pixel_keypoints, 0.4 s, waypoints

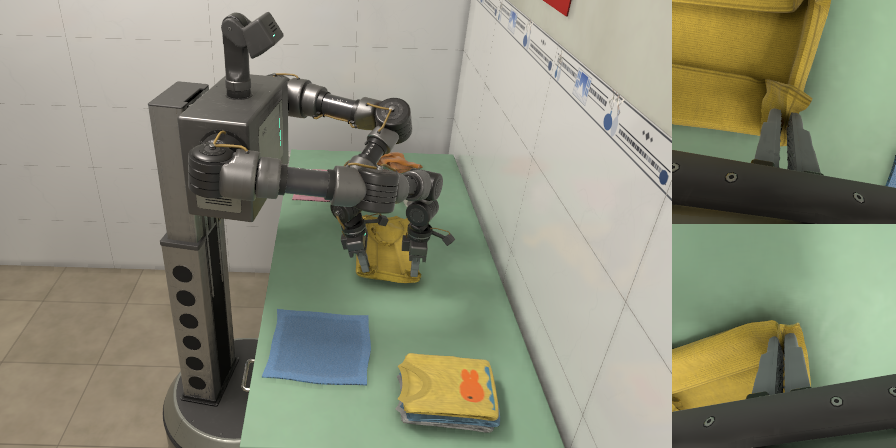R 229 138 1701, -3 85 53, -10 52 -85, 4. L 87 124 1710, 26 84 48, -10 52 -85, 9. Base. Camera 1838, 3 -85 -53

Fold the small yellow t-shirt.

R582494500579543497578548502 L521479514530535513532529508 B500500500
